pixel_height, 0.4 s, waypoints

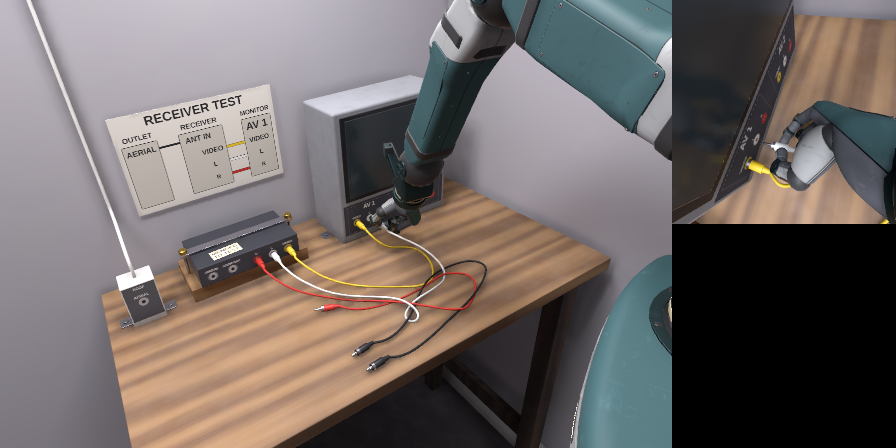R 48 529 848, -72 64 27, 69 61 39, 1, tips 18 35 106, 20 56 109, 6 45 62. Camera 568, -4 52 86, 100 8 0

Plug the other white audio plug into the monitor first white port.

R374225039503510508499t502508496i501491494m500500500
